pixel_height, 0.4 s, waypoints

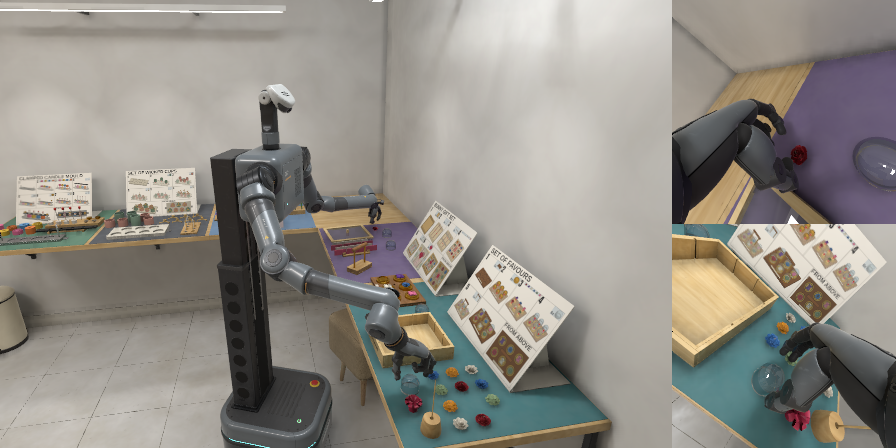R 202 809 964, -1 100 -1, 96 1 29, 64, tips 17 6 124, 27 87 125, 6 87 125, -13 40 66. L 208 823 2224, 0 100 0, -39 0 -92, 22, tips 17 -20 108, 26 -72 109, 6 -44 74, -13 -40 66. Base. Camera 871, 0 35 94, 100 1 0

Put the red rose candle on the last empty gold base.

R410380031500500500484t500510500i499490500m500490500r500500500 L374221047500500500501t500500499i500500500m500500500r500500500 B500500500
